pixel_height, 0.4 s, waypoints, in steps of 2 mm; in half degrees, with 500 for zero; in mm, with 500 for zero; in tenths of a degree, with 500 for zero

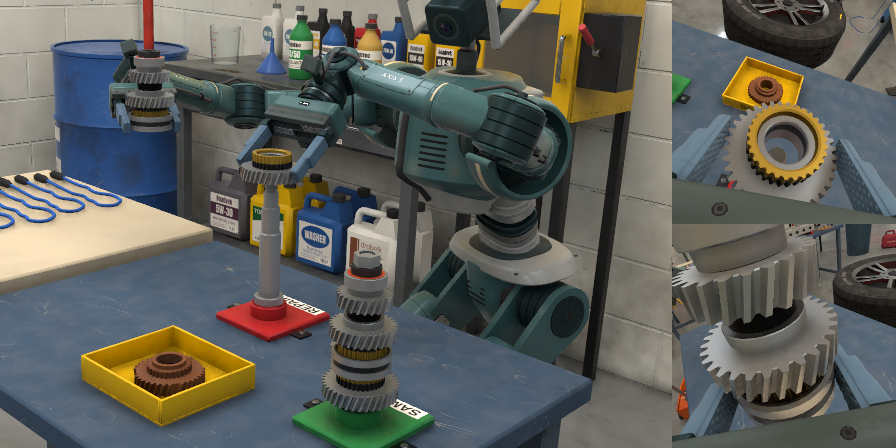R -294 308 1549, 32 26 -91, -94 0 -33, 72. L -80 317 1331, -48 58 -66, -81 -1 58, 91. Base. Camera 1362, 1 29 96, 100 -4 0

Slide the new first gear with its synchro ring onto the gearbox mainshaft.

R151120529499500500490 L271204492500500499490 B499500500
